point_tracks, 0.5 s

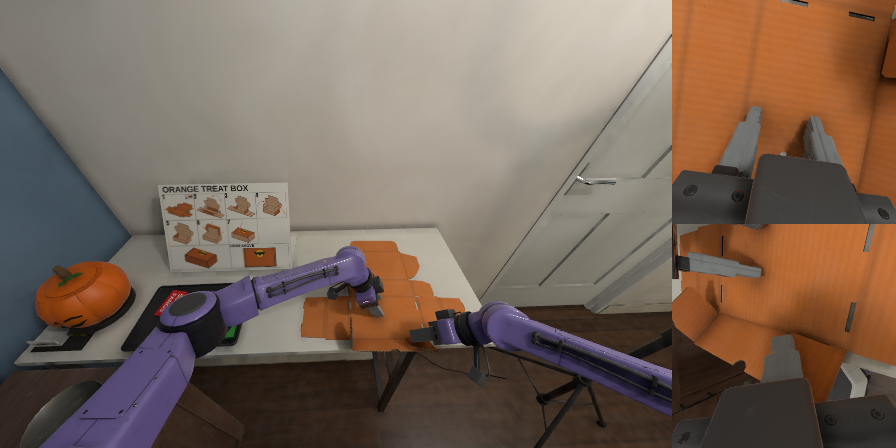R 208 289 594, -60 43 67, 79 22 57, 0. L 124 243 689, 43 69 58, -1 64 -77, 45. Base. Camera 648, 0 -77 -64
0: (460.0, 329.1, 0.513)
1: (412.9, 334.9, 0.588)
2: (417.5, 334.5, 0.600)
10: (361.6, 282.2, 0.620)
11: (377.6, 314.3, 0.664)
12: (374.9, 294.5, 0.714)
base: (0.000, 0.000, 0.000)

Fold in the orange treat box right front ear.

0: (460.6, 319.2, 0.517)
1: (414.3, 326.9, 0.593)
2: (418.9, 326.7, 0.604)
10: (361.4, 284.4, 0.628)
11: (376.8, 316.3, 0.671)
12: (374.3, 296.6, 0.722)
